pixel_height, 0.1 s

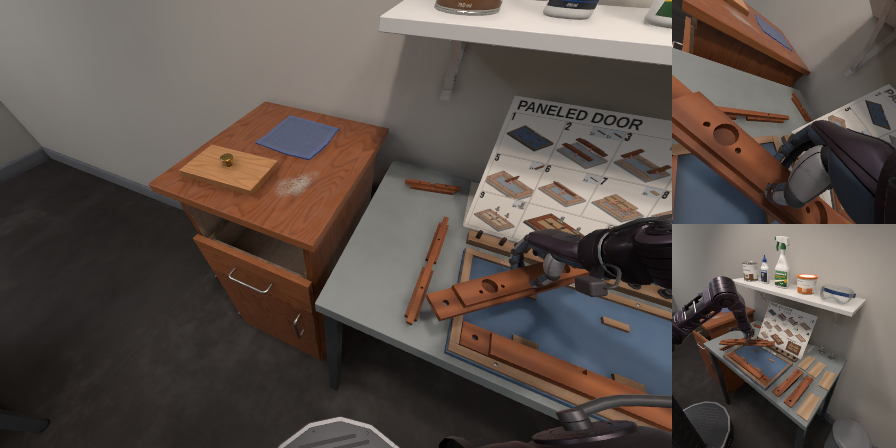R 328 414 260, -1 100 0, -26 0 96, 25, tips 13 15 105, 19 52 106, 5 52 105, -8 36 47, -19 35 43. Base. Camera 515, 0 74 67, 100 0 0

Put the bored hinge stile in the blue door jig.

R523270103500500500485t501516497i499493497m500493497r500500500l500500500 B504475461
